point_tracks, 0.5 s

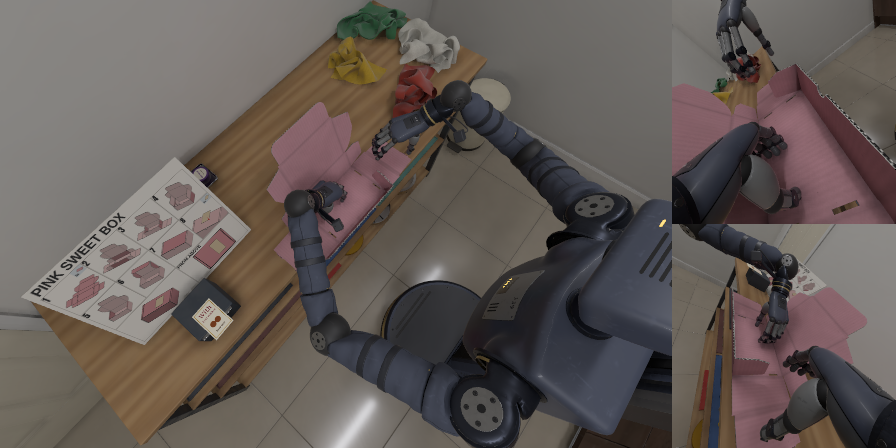R 171 -210 921, -17 40 90, -95 18 -25, 89, tips 15 -5 125, 21 98 126, 4 99 125, -12 99 121, -28 99 105. L -8 -50 955, 3 35 94, -59 76 -26, 57, tips 14 -11 124, 21 -84 125, 4 -82 125, -12 -85 121, -27 -87 109. Base. Camera 1749, -4 -36 -93
0: (408.2, 124.5, 0.813)
1: (409.2, 150.0, 0.935)
2: (376.0, 154.3, 0.907)
3: (0.015, -0.005, 0.125)
4: (0.021, 0.098, 0.126)
5: (0.004, 0.099, 0.125)
6: (-0.012, 0.099, 0.121)
7: (-0.028, 0.099, 0.105)
10: (330.7, 189.0, 0.842)
11: (324.9, 216.1, 0.945)
12: (339.8, 197.3, 0.965)
13: (0.014, -0.011, 0.124)
14: (0.021, -0.084, 0.125)
15: (0.004, -0.082, 0.125)
16: (-0.012, -0.085, 0.121)
17: (-0.027, -0.087, 0.109)
base: (0.000, 0.000, 0.000)

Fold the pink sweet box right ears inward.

0: (395.3, 107.3, 0.879)
1: (383.3, 136.0, 0.992)
2: (365.3, 134.6, 0.961)
3: (0.015, 0.015, 0.125)
4: (0.021, 0.076, 0.126)
5: (0.004, 0.075, 0.125)
6: (-0.012, 0.074, 0.121)
7: (-0.028, 0.078, 0.109)
10: (330.1, 192.0, 0.859)
11: (324.6, 218.9, 0.960)
12: (339.4, 200.3, 0.981)
13: (0.015, -0.011, 0.125)
14: (0.021, -0.083, 0.125)
15: (0.004, -0.083, 0.125)
